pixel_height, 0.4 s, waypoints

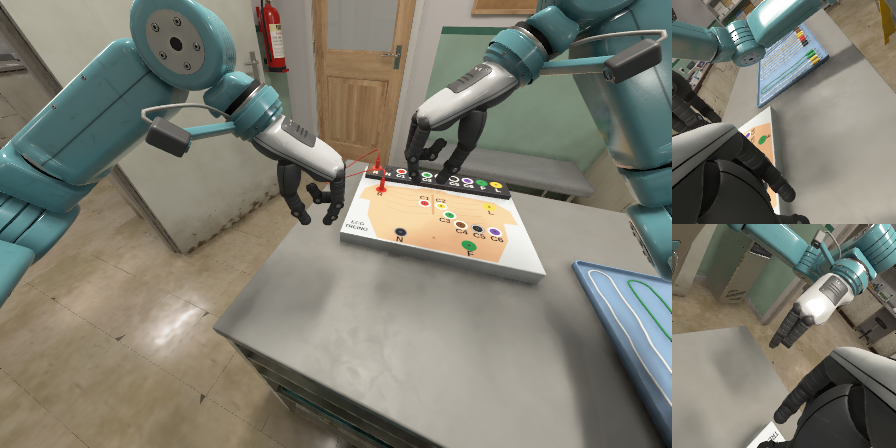R 139 174 292, 1 100 -2, -100 1 1, 10, tips 15 29 125, 15 65 125, 7 43 74. L -28 216 246, 0 100 0, -100 0 1, 7, tips 15 -31 124, 15 -63 126, 6 -43 74. Base. Head 0 43. Camera 388, 0 68 73, 100 0 0

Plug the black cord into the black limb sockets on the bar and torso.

R429175214500500500499t500500500i500500500m500500500 L316216172500500500501t500500500i500499500m500500500 B464396476 E501500
